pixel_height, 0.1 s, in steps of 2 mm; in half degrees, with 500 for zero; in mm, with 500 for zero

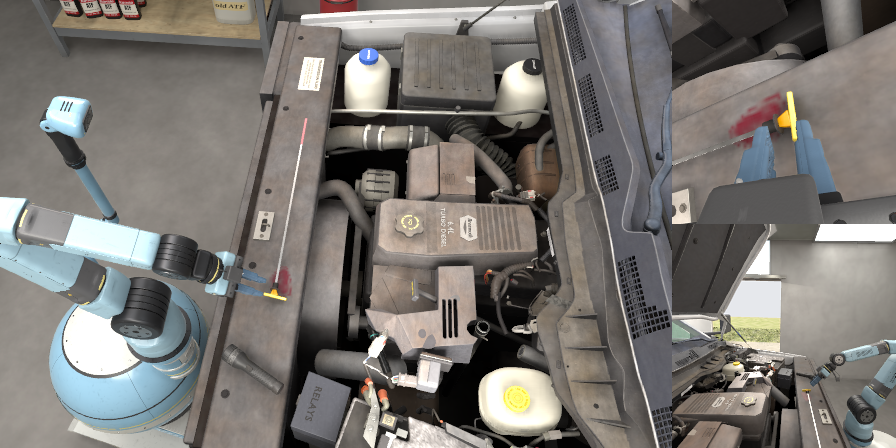R -193 1144 581, 68 73 6, -21 27 -94, 22. Camera 2322, 0 83 55, 100 0 0

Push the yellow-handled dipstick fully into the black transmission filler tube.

R257286587503502501500
